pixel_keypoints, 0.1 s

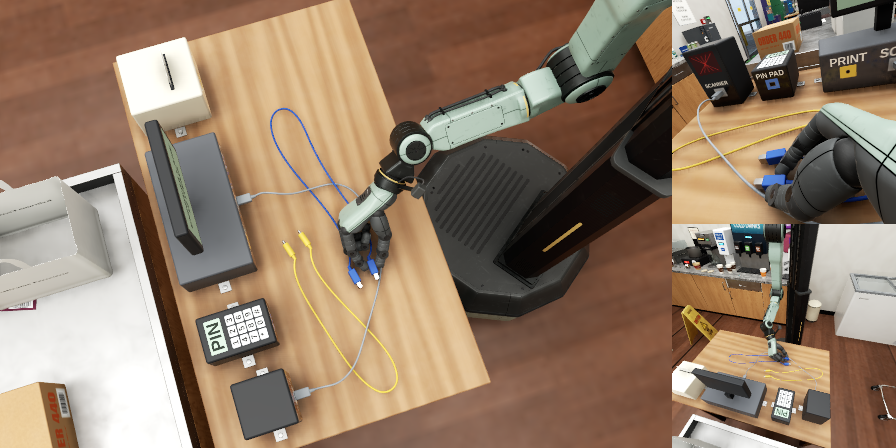R 70 77 1435, 19 87 46, -98 21 1, 3, tips 22 38 149, 22 68 150, 8 53 88, -13 49 79. Base. Camera 1423, 0 -25 -97

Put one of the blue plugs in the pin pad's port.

R522478501536553501528556501t499516496i502488497m500500496r500500496 B500500500
